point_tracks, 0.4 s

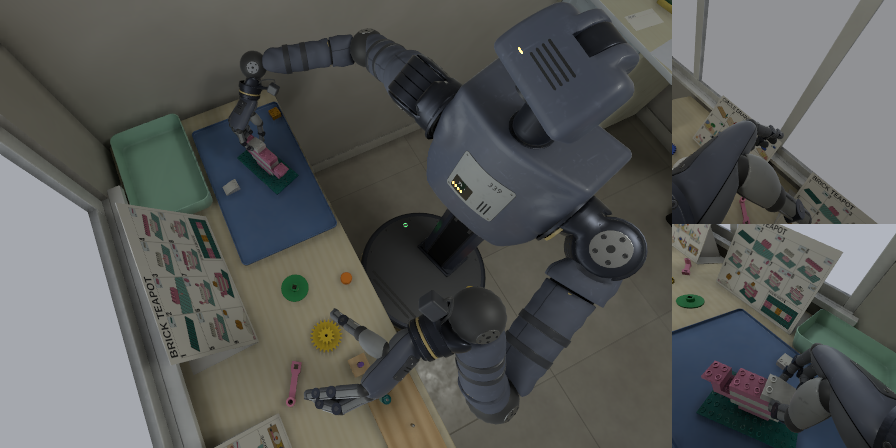R -241 -244 1204, 23 56 80, -71 66 -26, 14, tips 17 26 124, 17 67 125, 7 45 63, -10 43 56, -22 42 51. L -15 192 589, -84 -8 54, 29 -91 31, 96, tips 15 12 123, 21 -106 124, 4 -106 125, -13 -107 122, -28 -104 102. Base. Camera 1160, 0 -36 -93
0: (237.7, 110.5, 1.109)
1: (258.9, 138.2, 1.209)
2: (250.3, 145.2, 1.200)
3: (0.017, 0.026, 0.124)
4: (0.017, 0.067, 0.125)
5: (0.007, 0.045, 0.063)
6: (-0.010, 0.043, 0.056)
7: (-0.022, 0.042, 0.051)
10: (400.5, 377.6, 0.523)
11: (336.3, 315.1, 0.606)
12: (312.9, 394.8, 0.571)
13: (0.015, 0.012, 0.123)
14: (0.021, -0.106, 0.124)
15: (0.004, -0.106, 0.125)
16: (-0.013, -0.107, 0.122)
17: (-0.028, -0.104, 0.102)
base: (0.000, 0.000, 0.000)

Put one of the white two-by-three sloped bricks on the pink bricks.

0: (237.6, 110.2, 1.106)
1: (259.6, 137.5, 1.207)
2: (249.9, 145.3, 1.197)
3: (0.017, 0.023, 0.124)
4: (0.018, 0.070, 0.125)
7: (-0.021, 0.041, 0.051)
10: (398.8, 377.3, 0.524)
11: (334.9, 314.9, 0.607)
12: (311.5, 394.5, 0.571)
